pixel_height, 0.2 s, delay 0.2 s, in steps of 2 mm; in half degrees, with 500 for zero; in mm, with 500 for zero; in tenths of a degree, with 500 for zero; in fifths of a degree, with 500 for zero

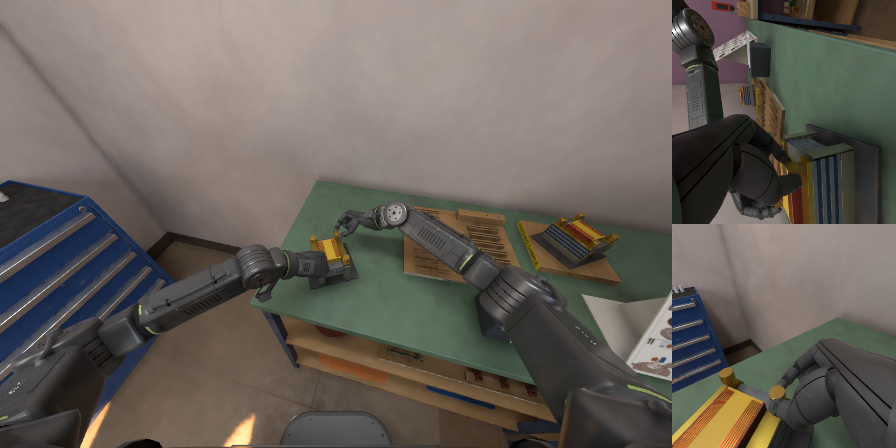R 8 519 462, -65 71 -27, -38 1 93, 4, tips 11 28 103, 13 51 105, 6 38 53, -8 35 47, -18 35 43. L -45 520 347, 14 71 69, -98 0 20, 4, tips 14 -28 104, 13 -51 105, 6 -38 53, -8 -35 47, -18 -35 43. Base. Head 0 46. Camera 1463, 0 72 69, 100 0 0

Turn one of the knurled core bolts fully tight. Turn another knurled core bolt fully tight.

R338232471501520500496t506528486i506471484m500500500r499501500l500500500 L318263472500522500496t502472487i506528485m500501501r500500500l500500500 B500500500 E501500
